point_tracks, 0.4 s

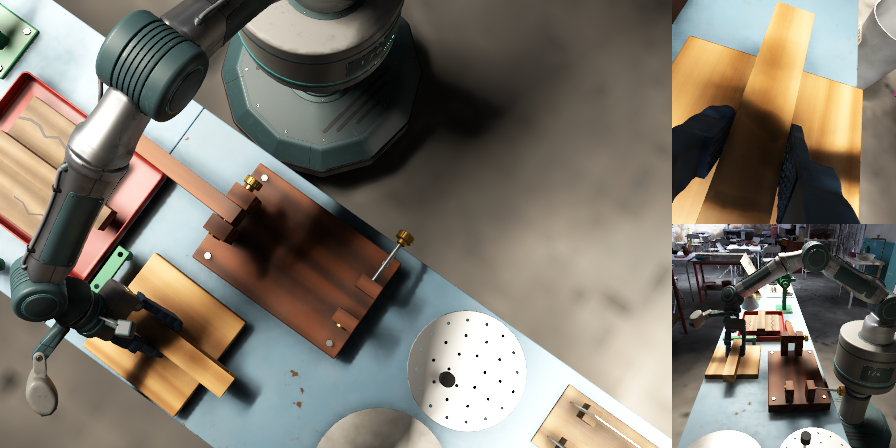R -301 205 1252, 50 46 73, -61 79 -8, 40. Base. Camera 1314, 0 -9 -100
0: (102.7, 319.2, 1.165)
1: (166.3, 331.4, 1.255)
2: (143.7, 360.1, 1.250)
base: (0.000, 0.000, 0.000)

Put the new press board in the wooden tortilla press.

0: (100.8, 319.7, 1.153)
1: (161.4, 336.9, 1.242)
2: (146.4, 356.0, 1.239)
